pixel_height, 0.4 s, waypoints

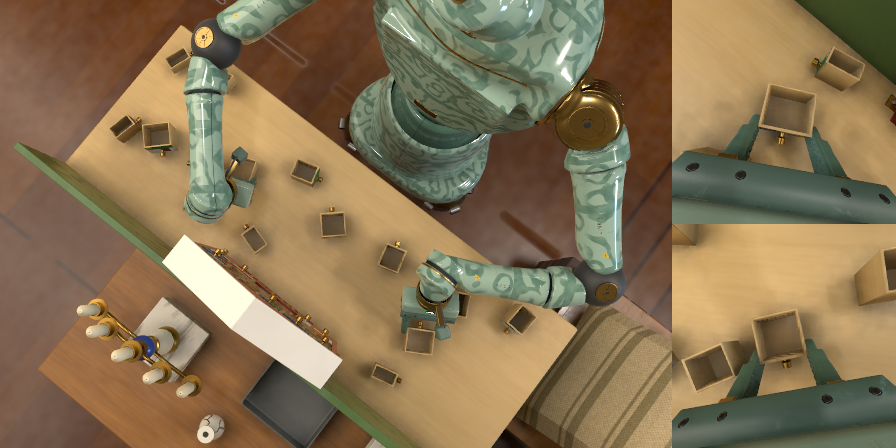R -219 1310 230, 12 93 35, 95 0 -32, 53. L 176 1305 -97, -8 82 -56, -99 0 14, 59. Base. Camera 1335, 0 100 10, 100 0 0

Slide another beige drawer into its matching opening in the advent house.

R235174062500500500490 L422329068500500500490 B500500500
